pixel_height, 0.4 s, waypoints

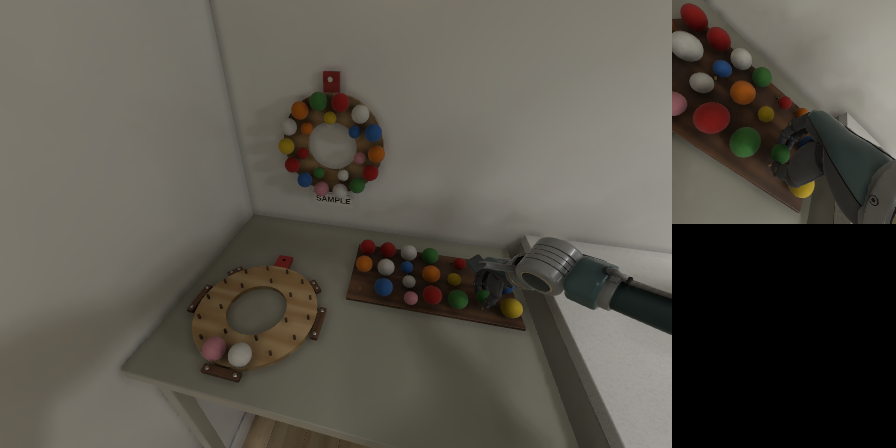R 339 520 442, 0 100 0, 14 0 99, 24, tips 15 27 124, 24 66 125, 6 66 125, -10 40 63, -21 40 56. Base. Head -7 36. Camera 559, 0 58 81, 100 0 0

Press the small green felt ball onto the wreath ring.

R471280094501489500485t501515496i499491497m500492498r500500496l500500497 B500500500
